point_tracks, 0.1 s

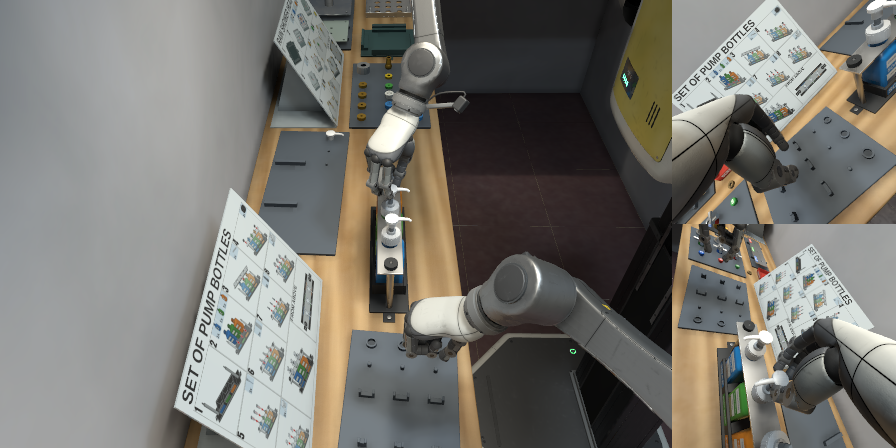R 108 -73 1076, 4 71 70, -67 54 -51, 16, tips 16 35 134, 26 69 135, 6 67 135, -11 46 61. L 148 195 858, 4 71 70, 95 18 -24, 12, tips 15 -31 134, 16 -71 136, 7 -47 80, -11 -44 71. Base. Camera 1760, -4 -71 -70
0: (392.6, 134.4, 0.992)
1: (396.2, 180.6, 1.085)
2: (384.6, 190.0, 1.067)
3: (0.016, 0.035, 0.134)
4: (0.026, 0.069, 0.135)
5: (0.006, 0.067, 0.135)
6: (-0.011, 0.046, 0.061)
10: (437.5, 301.3, 0.774)
11: (440.9, 351.3, 0.854)
12: (420.3, 346.3, 0.862)
13: (0.015, -0.031, 0.134)
14: (0.016, -0.071, 0.136)
15: (0.007, -0.047, 0.080)
16: (-0.011, -0.044, 0.071)
base: (0.000, 0.000, 0.000)

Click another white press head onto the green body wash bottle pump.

0: (392.0, 136.0, 0.995)
1: (393.2, 183.8, 1.084)
2: (386.5, 189.3, 1.073)
3: (0.018, 0.060, 0.125)
4: (0.024, 0.055, 0.130)
5: (0.006, 0.056, 0.130)
6: (-0.011, 0.047, 0.060)
10: (437.4, 301.2, 0.774)
11: (440.6, 351.1, 0.854)
12: (420.4, 346.3, 0.862)
13: (0.015, -0.030, 0.134)
14: (0.016, -0.070, 0.135)
15: (0.007, -0.047, 0.081)
